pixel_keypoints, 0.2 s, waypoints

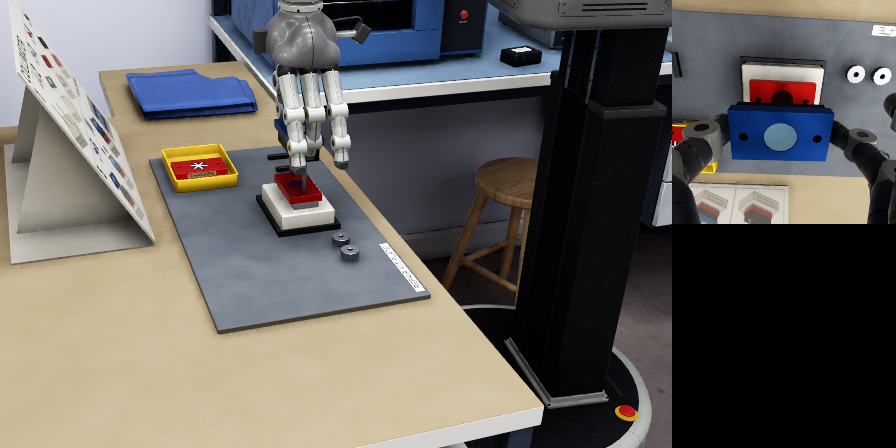R -53 -131 1261, -3 89 46, 34 45 -83, 78, tips 0 -55 176, 30 95 176, 0 46 178, -30 95 176. Camera 1458, 3 -88 -47

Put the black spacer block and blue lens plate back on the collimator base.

R463243501453351497471382506t500517498i500500500m500474495r500500500
